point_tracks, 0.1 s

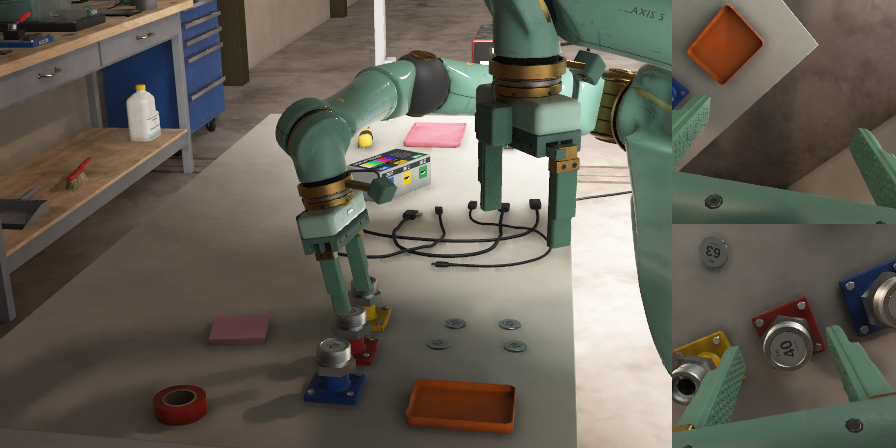R 20 87 1244, 23 94 24, -37 31 -87, 65. L 181 -9 940, 4 94 33, 37 29 -88, 110. Camera 582, -4 -94 -33
0: (329.0, 202.3, 1.215)
1: (362.5, 279.3, 1.281)
2: (338.8, 304.1, 1.207)
10: (525.4, 91.3, 0.900)
11: (561.1, 234.5, 0.883)
12: (487.6, 195.9, 0.997)

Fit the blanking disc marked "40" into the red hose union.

0: (334.1, 172.9, 1.209)
1: (369.2, 250.1, 1.282)
2: (341.4, 277.3, 1.194)
10: (526.4, 90.7, 0.900)
11: (561.8, 234.0, 0.882)
12: (488.3, 195.4, 0.997)
